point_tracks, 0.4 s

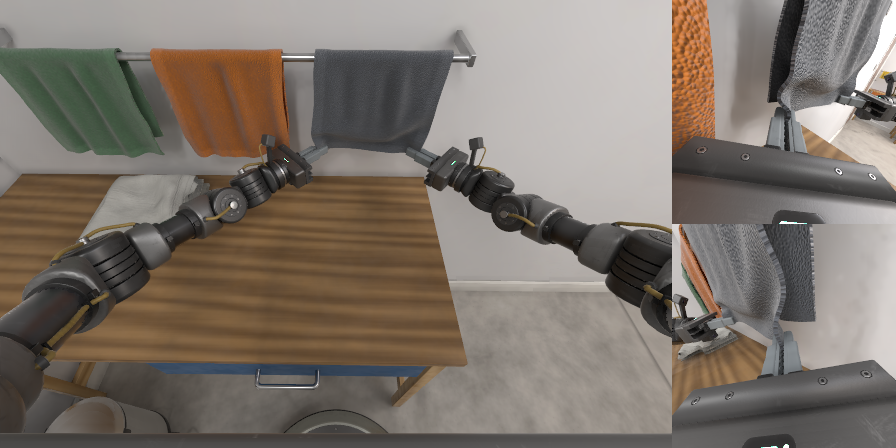R 193 -183 771, -74 -53 42, 68 -58 46, 3. L -37 -190 774, 74 -53 41, 67 59 -45, 3. Base. Head 0 52. Camera 1519, 0 -61 -79
0: (454.3, 172.5, 0.721)
1: (408.9, 152.6, 0.766)
2: (414.0, 148.3, 0.776)
10: (281.7, 169.6, 0.725)
11: (323.3, 150.1, 0.769)
12: (317.5, 145.8, 0.780)
base: (0.000, 0.000, 0.000)
head: (0.001, 0.909)

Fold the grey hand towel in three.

0: (470.5, 174.4, 0.637)
1: (418.3, 151.9, 0.681)
2: (423.7, 147.1, 0.691)
10: (273.4, 172.8, 0.638)
11: (320.9, 150.6, 0.682)
12: (314.8, 146.1, 0.692)
